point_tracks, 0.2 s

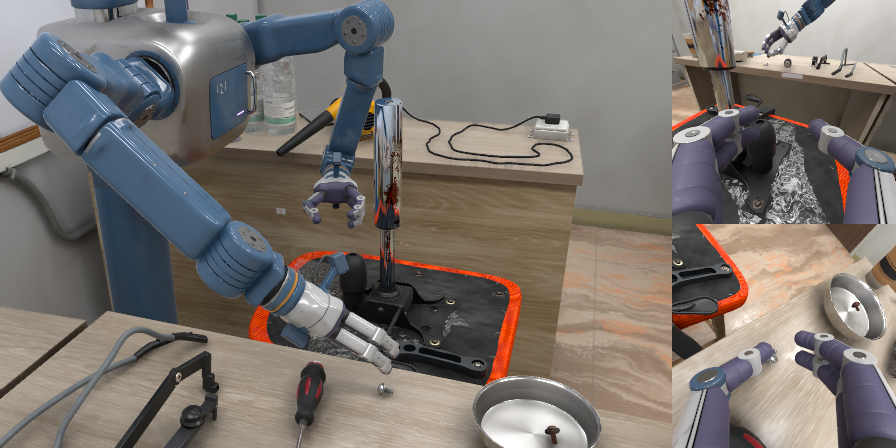R 55 173 908, 75 56 35, 45 -5 -89, 22, tips 0 -20 146, 12 19 146, -12 19 147. L -4 -12 1370, -3 55 -84, -100 0 3, 50, tips 0 34 145, 12 -33 147, -12 -33 147. Camera 1364, -2 -91 -42
0: (306.9, 307.6, 0.866)
1: (368.7, 352.5, 0.927)
2: (384.9, 356.2, 0.889)
3: (0.000, -0.020, 0.146)
4: (0.012, 0.019, 0.146)
5: (-0.012, 0.019, 0.147)
10: (334.9, 186.5, 1.470)
11: (315.7, 216.8, 1.371)
12: (350.8, 216.7, 1.369)
13: (0.000, 0.034, 0.145)
14: (0.012, -0.033, 0.147)
15: (-0.012, -0.033, 0.147)

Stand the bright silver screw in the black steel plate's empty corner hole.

0: (302.5, 315.9, 0.878)
1: (372.1, 355.4, 0.931)
2: (383.2, 362.9, 0.890)
3: (0.000, -0.020, 0.145)
10: (334.9, 186.5, 1.470)
11: (315.7, 216.8, 1.371)
12: (350.9, 216.7, 1.369)
